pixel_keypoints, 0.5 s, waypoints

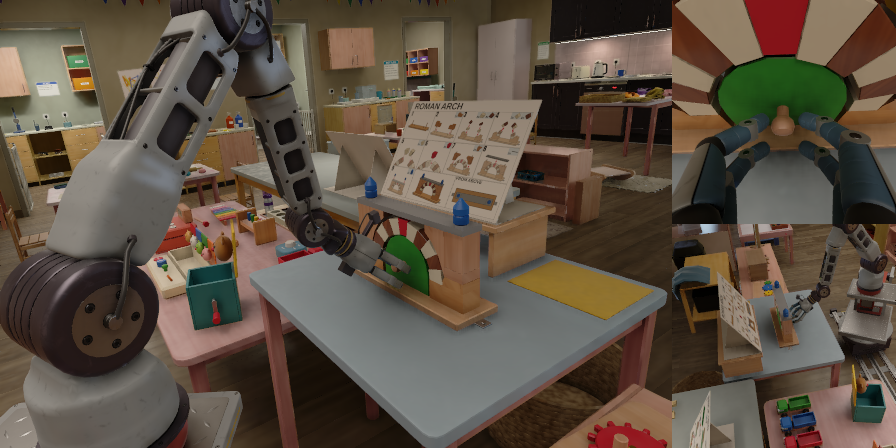R 127 106 966, 71 43 56, 52 23 -83, 32, tips 19 -24 147, 18 24 147, -18 25 147, -18 -25 146. Base. Camera 472, -9 -95 -31

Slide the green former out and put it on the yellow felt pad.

R522540506555570495562575517t500512498i500484497m500484498r500515498 B500500500
